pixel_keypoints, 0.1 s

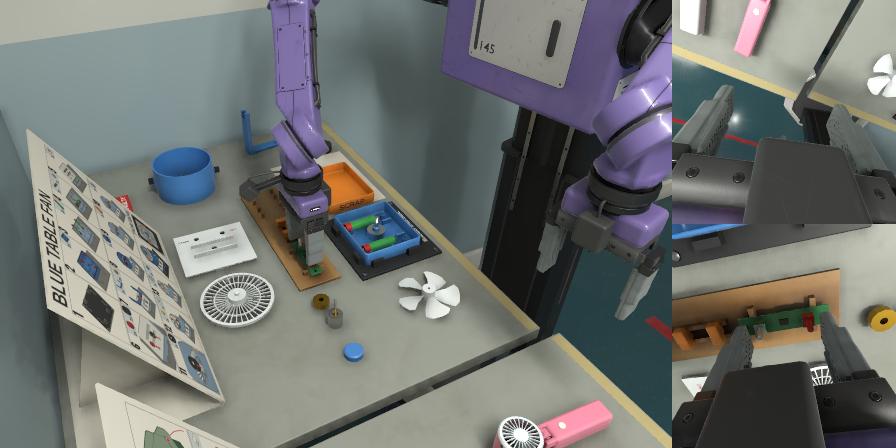R -54 36 970, 1 79 61, 45 54 -71, 68. L 301 70 664, 0 79 61, -64 -47 61, 94. Base. Camera 668, 0 -79 -61

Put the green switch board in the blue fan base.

R467448504458512504479554504 L777464500 B500500500
